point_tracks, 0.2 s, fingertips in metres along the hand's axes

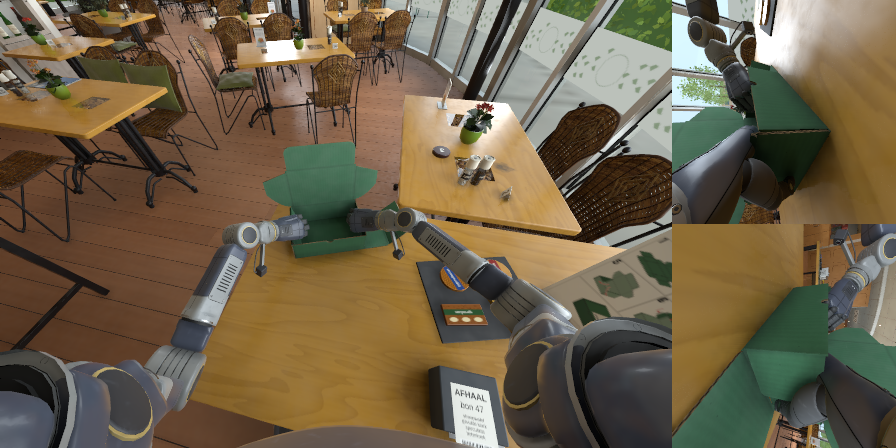R 74 -5 811, -9 -12 99, -99 11 -8, 0, tips 12 36 124, 21 47 125, 2 49 124, -12 49 121, -27 54 109. L -143 26 776, -9 -3 100, -99 12 -9, 18, tips 15 -33 122, 21 -67 125, 4 -64 125, -12 -62 122, -27 -64 109. Base. Head -3 52. Camera 658, 0 -62 -78
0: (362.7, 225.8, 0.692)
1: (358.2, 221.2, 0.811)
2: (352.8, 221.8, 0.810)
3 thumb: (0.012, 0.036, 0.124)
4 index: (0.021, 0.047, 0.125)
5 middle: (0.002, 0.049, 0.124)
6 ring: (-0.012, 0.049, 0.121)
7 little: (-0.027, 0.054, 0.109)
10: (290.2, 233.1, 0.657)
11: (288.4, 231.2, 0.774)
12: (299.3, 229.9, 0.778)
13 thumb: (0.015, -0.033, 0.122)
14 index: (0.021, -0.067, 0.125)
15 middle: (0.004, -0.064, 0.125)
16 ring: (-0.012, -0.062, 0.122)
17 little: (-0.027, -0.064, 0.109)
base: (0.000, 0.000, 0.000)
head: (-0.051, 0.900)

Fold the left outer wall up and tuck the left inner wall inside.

0: (362.6, 229.5, 0.698)
1: (357.8, 222.8, 0.816)
2: (352.3, 223.5, 0.814)
3 thumb: (0.021, 0.080, 0.099)
4 index: (0.018, 0.024, 0.112)
5 middle: (0.005, 0.040, 0.120)
6 ring: (-0.011, 0.045, 0.119)
7 little: (-0.027, 0.053, 0.109)
10: (290.7, 235.2, 0.667)
11: (291.3, 232.8, 0.785)
12: (297.1, 232.2, 0.787)
13 thumb: (0.018, -0.048, 0.118)
14 index: (0.021, -0.057, 0.123)
15 middle: (0.005, -0.056, 0.123)
16 ring: (-0.012, -0.060, 0.122)
17 little: (-0.027, -0.062, 0.109)
head: (-0.049, 0.899)
